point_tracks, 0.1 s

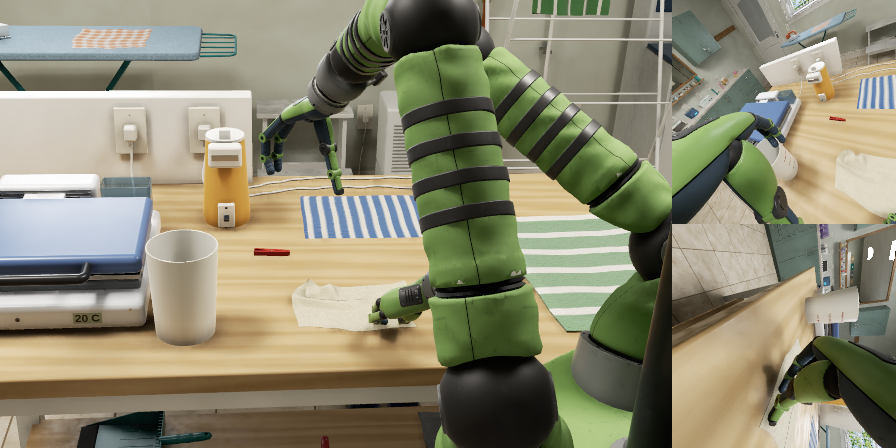R 109 174 1730, -8 32 94, -99 6 -10, 12, tips 15 21 147, 15 61 144, 6 33 81. L -49 -77 1545, -3 90 44, 77 30 -56, 118, tips 15 27 141, 23 -110 144, 6 -110 144. Camera 923, 3 -90 -44
0: (404.2, 302.5, 1.617)
1: (403.3, 317.9, 1.731)
2: (386.0, 319.2, 1.728)
3: (0.015, 0.021, 0.147)
4: (0.015, 0.061, 0.144)
5: (0.006, 0.033, 0.081)
10: (305.9, 105.3, 1.492)
11: (337.6, 187.5, 1.506)
12: (273.6, 164.6, 1.584)
13: (0.015, 0.027, 0.141)
14: (0.023, -0.110, 0.144)
15: (0.006, -0.110, 0.144)

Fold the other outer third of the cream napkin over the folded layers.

0: (404.6, 303.6, 1.619)
1: (404.1, 318.9, 1.734)
2: (386.7, 320.4, 1.730)
3: (0.013, 0.020, 0.147)
4: (0.015, 0.060, 0.144)
5: (0.006, 0.034, 0.082)
10: (306.1, 105.3, 1.492)
11: (337.8, 187.4, 1.506)
12: (273.7, 164.5, 1.584)
